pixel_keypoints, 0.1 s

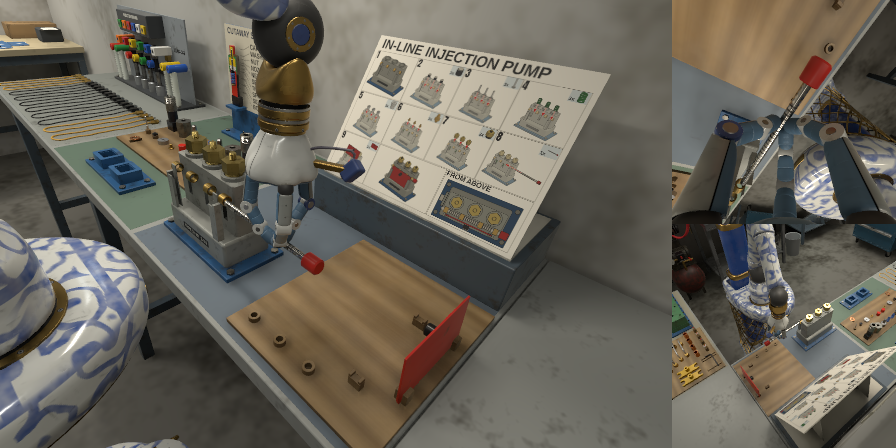R -79 17 509, -12 87 48, -70 27 -66, 2, tips 0 -13 145, 6 5 143, -5 5 143. Base. Camera 1237, 7 -84 -54

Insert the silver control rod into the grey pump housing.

R437384520442504522426513514t500518489i482487485m518487485 B500500500
